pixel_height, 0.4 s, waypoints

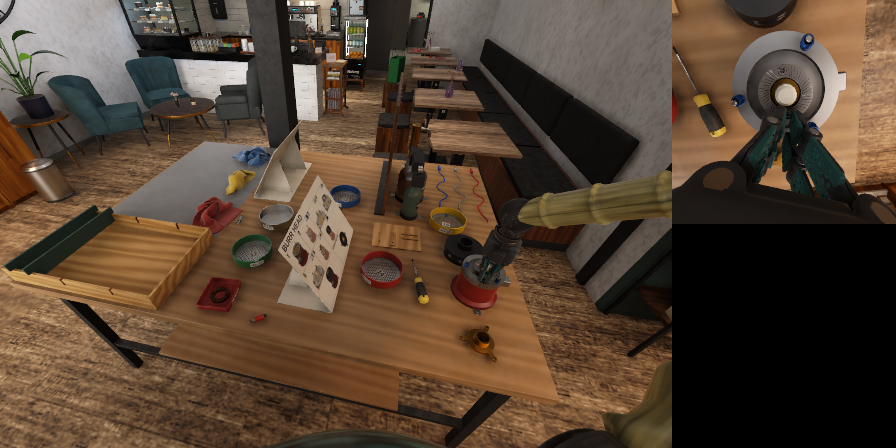R 466 674 564, 0 100 1, 80 1 -60, 8. Base. Head -16 40. Camera 819, 0 64 77, 100 0 0

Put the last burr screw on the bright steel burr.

R486272144500500500515 B500500500 E500500
